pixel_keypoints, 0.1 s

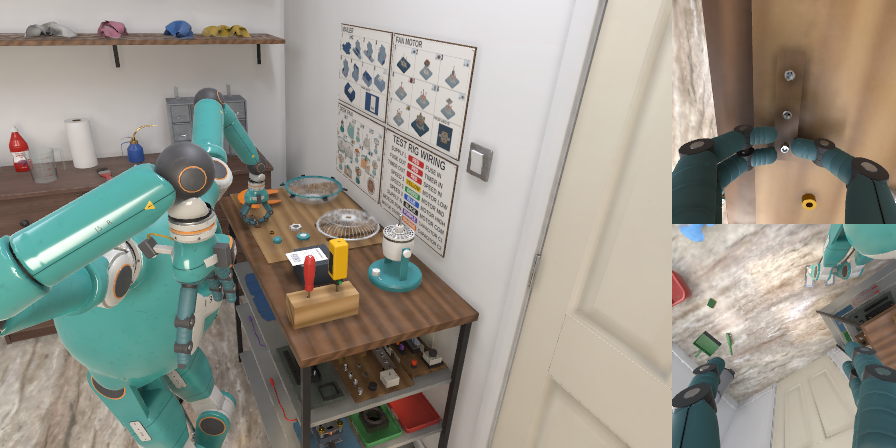R -191 144 690, -1 90 44, 15 -44 89, 126, tips 0 -75 146, 12 74 147, -12 74 147. L -304 -2 1796, -7 90 43, 92 -11 39, 12, tips 0 15 130, 12 -14 131, -12 -14 131. Base. Camera 821, 3 -90 -44

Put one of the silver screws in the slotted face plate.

R360538500i500500500m500500500 L420455501423498499418498502t500500500i500500500m500500500 B500500500
